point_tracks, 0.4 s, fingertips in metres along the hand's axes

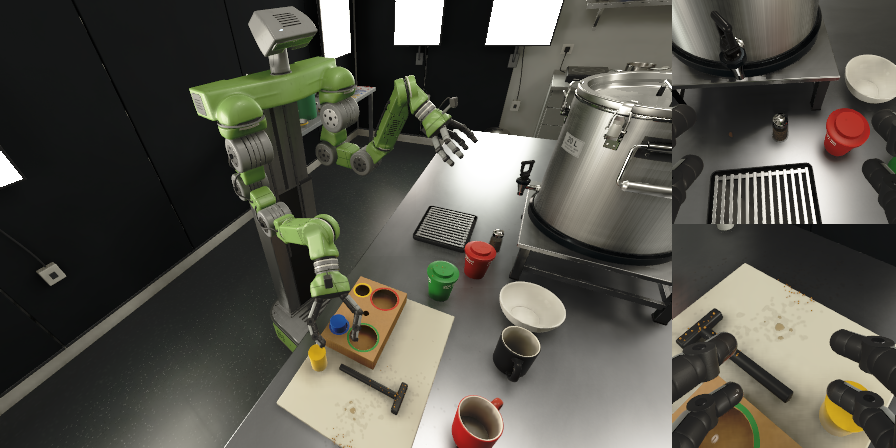R 5 260 694, 17 95 -26, -99 16 -6, 57, tips 18 -37 147, 18 37 147, -18 37 146, -18 -36 146. L 387 -226 928, 68 74 -4, -60 52 -61, 110, tips 18 63 147, 18 -63 147, -18 -63 147, -18 63 147. Base. Camera 751, -8 -79 -60
0: (328.4, 284.0, 0.726)
1: (353.6, 333.5, 0.697)
2: (320.2, 339.6, 0.692)
3 thumb: (0.018, -0.037, 0.147)
4 index: (0.018, 0.037, 0.147)
5 middle: (-0.018, 0.037, 0.146)
6 ring: (-0.018, -0.036, 0.146)
10: (434.3, 120.9, 0.932)
11: (453.7, 157.5, 0.888)
12: (468.3, 141.7, 0.968)
13 thumb: (0.018, 0.063, 0.147)
14 index: (0.018, -0.063, 0.147)
15 middle: (-0.018, -0.063, 0.147)
16 ring: (-0.018, 0.063, 0.147)
base: (0.000, 0.000, 0.000)

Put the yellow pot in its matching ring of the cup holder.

0: (309.4, 281.2, 0.729)
1: (330.4, 332.0, 0.700)
2: (297.0, 335.6, 0.699)
4 index: (0.018, 0.037, 0.146)
6 ring: (-0.018, -0.037, 0.146)
10: (433.4, 120.4, 0.933)
11: (452.8, 156.9, 0.889)
12: (467.5, 141.1, 0.969)
14 index: (0.018, -0.063, 0.146)
15 middle: (-0.018, -0.063, 0.146)
